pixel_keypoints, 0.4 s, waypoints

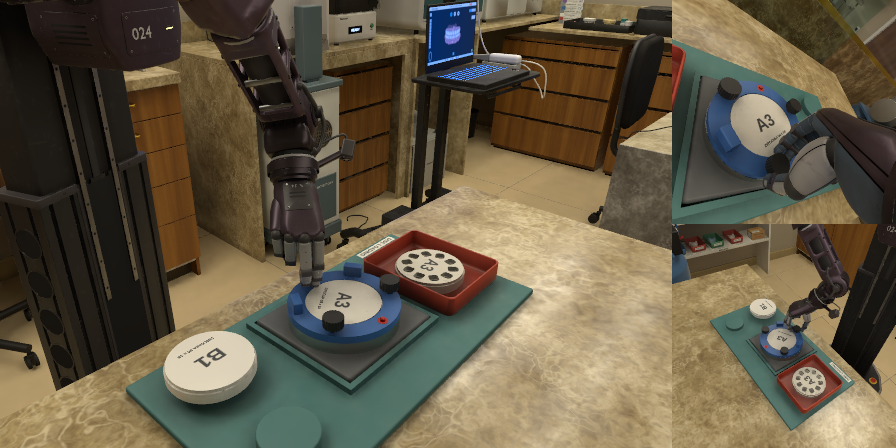R -34 61 684, -1 89 46, 16 46 -88, 21, tips 13 20 105, 18 55 106, 5 53 105, -8 36 47, -18 35 43. Base. Camera 427, 0 -89 -45

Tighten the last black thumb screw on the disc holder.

R473442504457559498491581506t500495500i501509499m500512499r500499504l500498505 B500500500
